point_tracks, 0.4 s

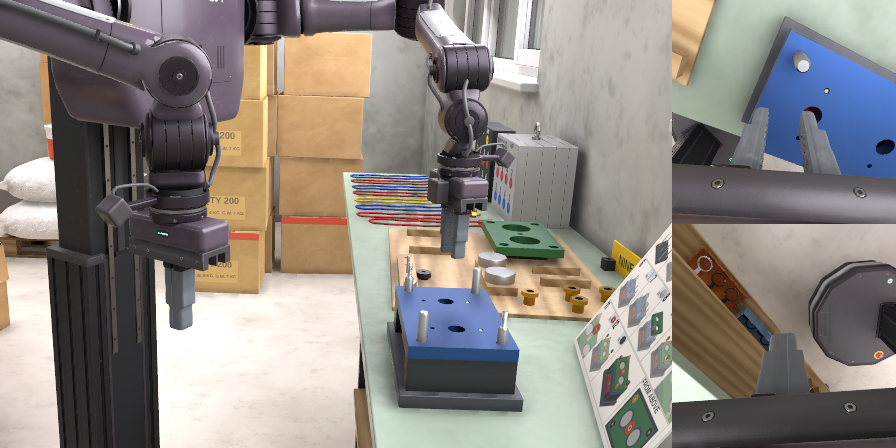R -180 109 835, -3 97 26, -86 -16 49, 0. L 189 38 1160, -3 97 25, 34 24 -91, 26. Base. Camera 491, 3 -97 -26
0: (177.4, 216.4, 0.804)
1: (186.5, 318.2, 0.830)
2: (173.6, 314.4, 0.840)
10: (457.3, 173.6, 1.130)
11: (458.8, 250.7, 1.139)
12: (445.1, 243.0, 1.181)
base: (0.000, 0.000, 0.000)

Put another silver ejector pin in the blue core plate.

0: (177.2, 216.6, 0.804)
1: (186.4, 318.5, 0.829)
2: (173.3, 314.6, 0.840)
10: (436.5, 174.1, 1.245)
11: (437.6, 244.1, 1.255)
12: (425.8, 237.1, 1.296)
